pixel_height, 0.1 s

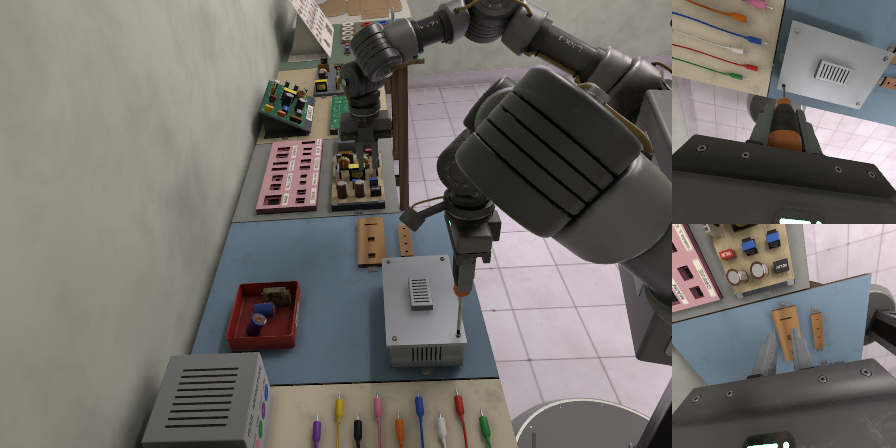R 15 611 1013, -1 100 0, 100 1 -4, 20. L 145 565 577, 0 100 0, 1 0 100, 29. Camera 782, -6 61 79, 100 10 0

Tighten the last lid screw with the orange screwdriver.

R367162171 L462275215500559500472
